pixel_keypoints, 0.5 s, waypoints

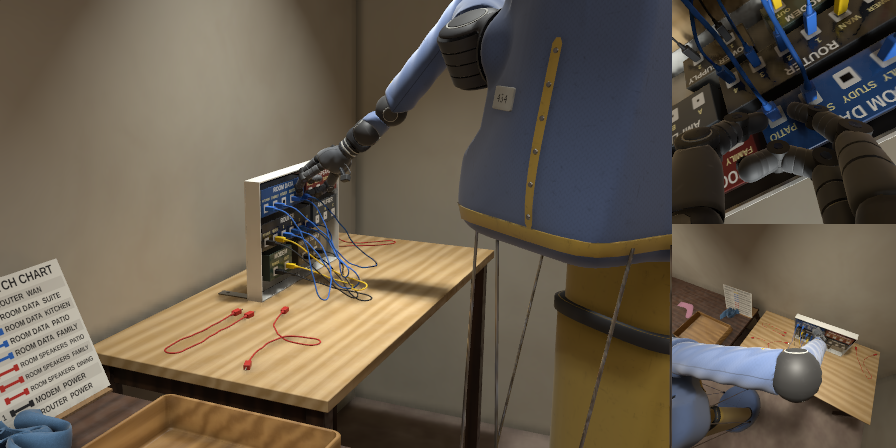R -97 -102 2447, -70 59 40, -65 -29 -71, 1, tips 0 -30 173, 15 13 177, -15 -25 119. Base. Camera 1573, 0 -97 -23

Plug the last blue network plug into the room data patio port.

R494409500469450501462444498t500501500i500506506m500500500 B500500500
